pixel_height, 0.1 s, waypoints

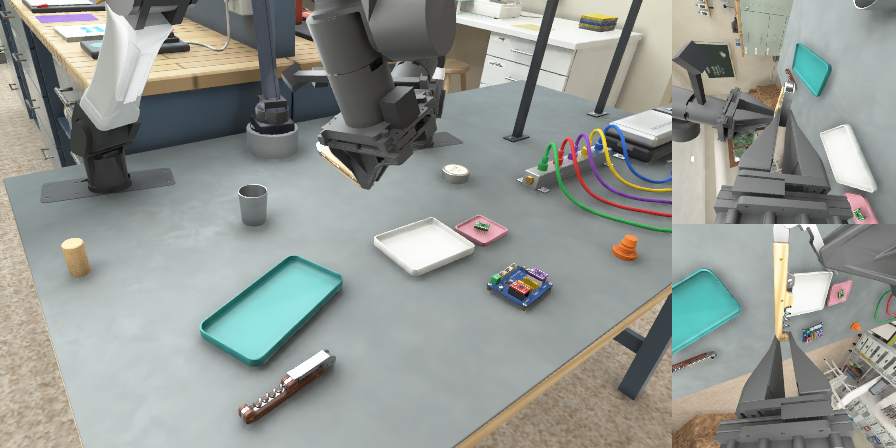R 50 246 502, 39 91 11, 63 -35 69, 13. L 29 238 594, -34 34 -88, 25 93 26, 11. Camera 383, 3 53 85, 100 -5 0

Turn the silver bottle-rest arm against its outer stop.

R366176136500499500490 L346137145498491498495
